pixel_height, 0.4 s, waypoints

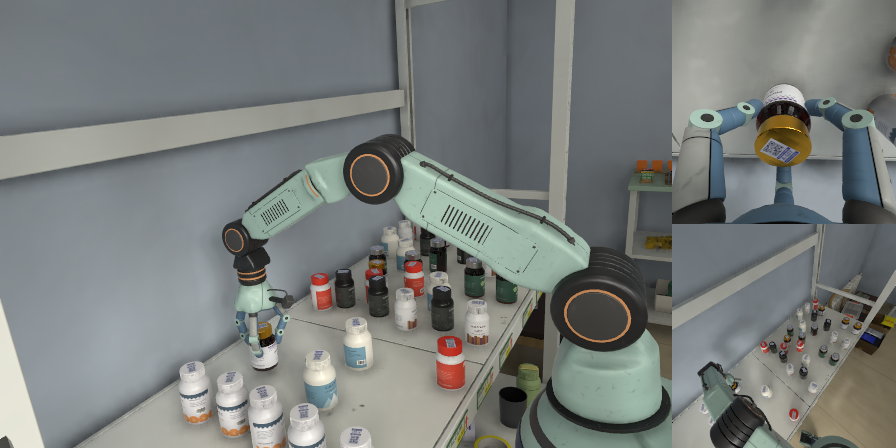R -209 528 956, 0 100 0, -88 0 -47, 52, tips 0 -35 146, 30 17 146, -28 16 146. Base. Camera 601, -2 27 96, 100 8 0

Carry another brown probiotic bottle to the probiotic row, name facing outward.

R260335090500500500485t500510497i489493497m510494497 B500500500
